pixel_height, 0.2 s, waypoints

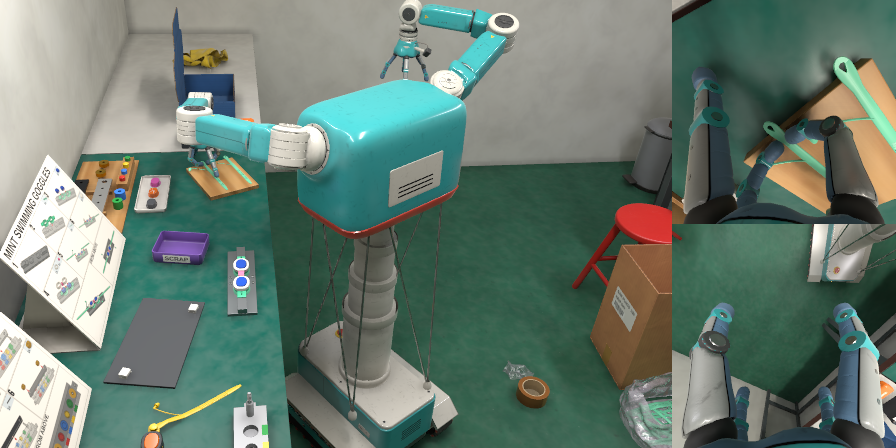R 259 788 2081, 1 100 -1, -100 1 7, 126, tips 0 -73 123, 72 0 123, 0 72 123, -72 0 123. L -383 1029 1863, -1 100 -1, 84 1 54, 7, tips 0 11 111, 87 0 116, 0 -10 111, -97 0 108. Base. Camera 1043, 2 55 83, 100 -4 0

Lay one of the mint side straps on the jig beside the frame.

R403076254500499499500 L203153056501487501493t500497498i504500497m500505496r499500500 B500500500
